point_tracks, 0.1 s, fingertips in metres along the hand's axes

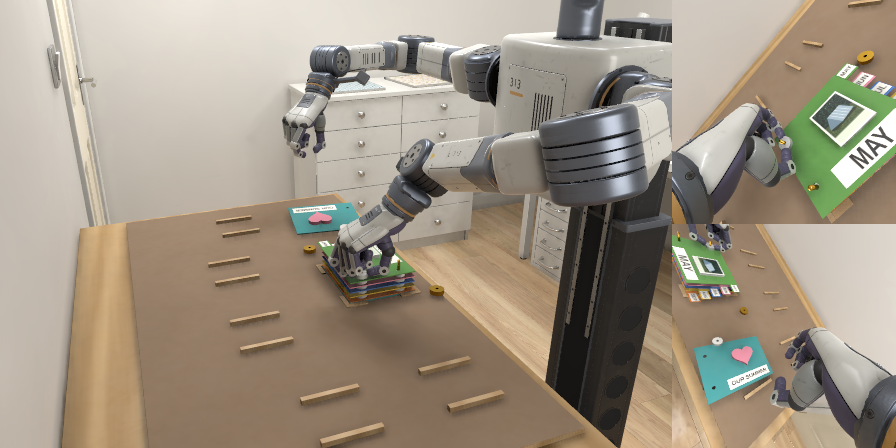R -60 -150 1324, 1 92 38, -58 32 -75, 19, tips 17 23 107, 17 71 107, 6 43 74, -10 40 66, -22 39 59. L 43 93 998, 2 92 38, 100 -5 7, 8, tips 18 -31 107, 18 -63 108, 6 -44 68, -10 -41 60, -21 -40 55. Base. Camera 518, -2 -92 -39
0: (306.6, 101.8, 1.278)
1: (313.4, 153.7, 1.338)
2: (302.7, 157.8, 1.309)
3 thumb: (0.017, 0.023, 0.107)
4 index: (0.017, 0.071, 0.107)
5 middle: (0.006, 0.043, 0.074)
6 ring: (-0.010, 0.040, 0.066)
7 little: (-0.022, 0.039, 0.059)
10: (360.4, 211.8, 0.952)
11: (368.6, 277.8, 0.999)
12: (352.2, 278.7, 0.997)
13 thumb: (0.018, -0.031, 0.107)
14 index: (0.018, -0.063, 0.108)
15 middle: (0.006, -0.044, 0.068)
16 ring: (-0.010, -0.041, 0.060)
17 little: (-0.021, -0.040, 0.055)
base: (0.000, 0.000, 0.000)

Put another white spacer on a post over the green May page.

0: (306.7, 101.9, 1.278)
1: (313.6, 153.8, 1.339)
2: (302.8, 157.9, 1.309)
7 little: (-0.021, 0.039, 0.059)
10: (360.5, 211.9, 0.952)
11: (367.5, 278.0, 0.999)
12: (353.2, 278.8, 0.997)
13 thumb: (0.018, -0.033, 0.106)
14 index: (0.019, -0.059, 0.107)
17 little: (-0.021, -0.040, 0.054)
